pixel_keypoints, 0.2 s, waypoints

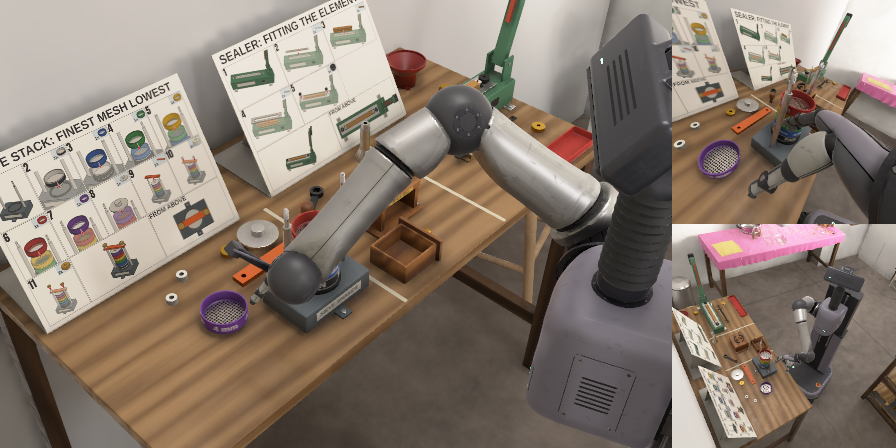R -95 84 1274, -47 44 77, 52 -56 64, 81, tips 13 -10 103, 20 90 104, 5 89 106, -9 34 55. Base. Camera 1054, 1 -76 -65

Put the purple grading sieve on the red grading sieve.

R430545588385632570406570574t500501500m500499500r500500499 B500500500
